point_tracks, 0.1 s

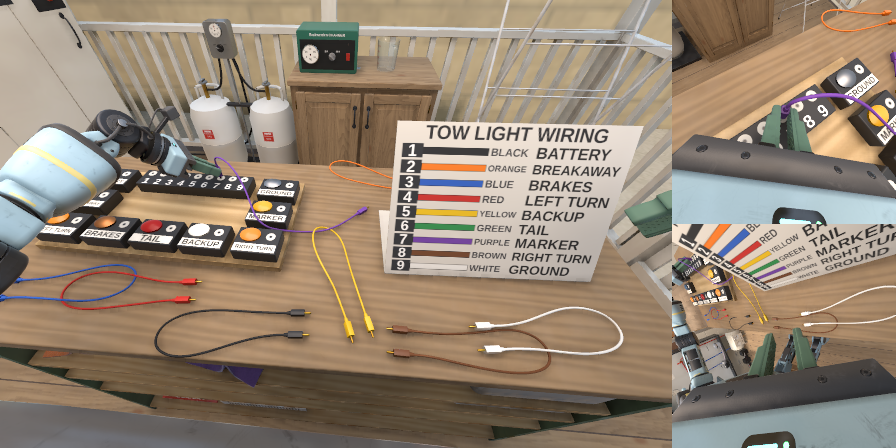R 368 -5 313, -57 45 69, 82 42 40, 26. L -312 -139 681, 56 16 81, 61 58 -53, 11. Base. Head 5 47. Camera 1346, 0 -68 -73
0: (838.9, 156.0, 0.230)
1: (640.2, 210.7, 0.304)
2: (653.7, 227.1, 0.322)
10: (162.1, 151.0, 0.583)
11: (215.3, 171.7, 0.672)
12: (210.8, 166.0, 0.689)
base: (0.000, 0.000, 0.000)
head: (0.083, 0.822)

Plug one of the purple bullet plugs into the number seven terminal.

0: (837.4, 155.3, 0.230)
1: (639.4, 210.2, 0.304)
2: (652.9, 226.6, 0.322)
10: (164.5, 154.8, 0.591)
11: (215.8, 174.2, 0.683)
12: (212.9, 170.5, 0.694)
